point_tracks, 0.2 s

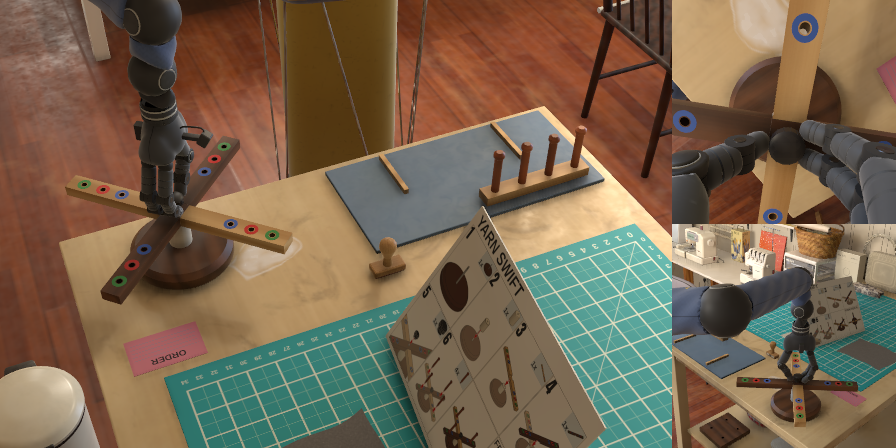R -286 -48 1697, 2 73 68, -28 66 -70, 28, tips 0 -25 176, 15 25 178, -15 25 178. Base. Camera 2163, -2 -73 -69
0: (163.8, 142.1, 1.615)
1: (178.6, 187.2, 1.714)
2: (167.7, 204.4, 1.681)
3: (0.000, -0.025, 0.176)
4: (0.015, 0.025, 0.178)
5: (-0.015, 0.025, 0.178)
base: (0.000, 0.000, 0.000)

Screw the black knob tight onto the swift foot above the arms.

0: (162.9, 142.1, 1.615)
1: (173.8, 186.1, 1.716)
2: (171.2, 205.4, 1.678)
3: (0.000, -0.026, 0.176)
4: (0.015, 0.026, 0.178)
5: (-0.015, 0.027, 0.178)
